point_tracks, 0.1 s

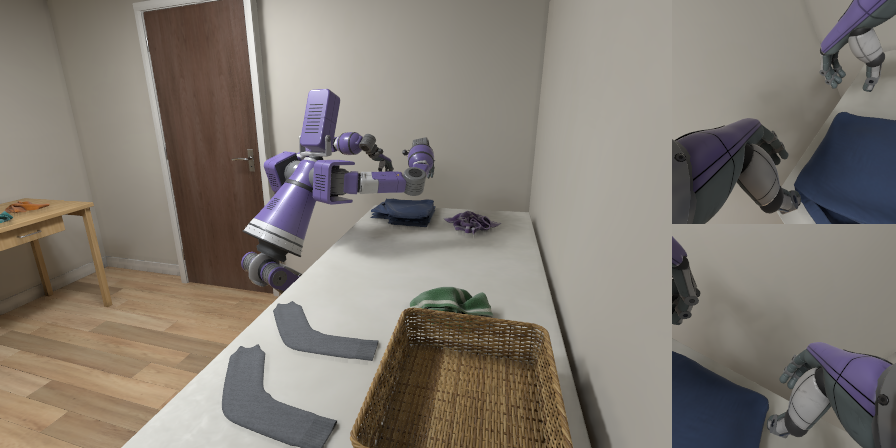R 452 -236 2074, 11 90 41, 44 -42 79, 47, tips 15 16 124, 21 78 125, 4 78 125, -13 78 122. L 262 -250 2149, 10 93 35, -72 30 -62, 47, tips 15 -16 124, 21 -78 125, 4 -78 125, -12 -78 121. Base. Camera 1393, -5 -95 -30
0: (423.3, 153.7, 2.025)
1: (422.1, 178.9, 2.047)
2: (425.6, 174.5, 2.101)
3: (0.015, 0.016, 0.124)
4: (0.021, 0.078, 0.125)
5: (0.004, 0.078, 0.125)
6: (-0.013, 0.078, 0.122)
10: (383.5, 153.0, 2.108)
11: (380.6, 177.1, 2.128)
12: (388.8, 174.1, 2.170)
13: (0.015, -0.016, 0.124)
14: (0.021, -0.078, 0.125)
15: (0.004, -0.078, 0.125)
16: (-0.012, -0.078, 0.121)
base: (0.000, 0.000, 0.000)

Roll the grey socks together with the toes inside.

0: (421.5, 150.2, 1.991)
1: (420.0, 175.9, 2.015)
2: (424.5, 171.6, 2.066)
3: (0.015, 0.015, 0.124)
5: (0.004, 0.079, 0.125)
6: (-0.012, 0.078, 0.121)
10: (381.5, 150.6, 2.079)
11: (378.6, 175.0, 2.101)
12: (387.5, 172.0, 2.140)
16: (-0.013, -0.077, 0.122)
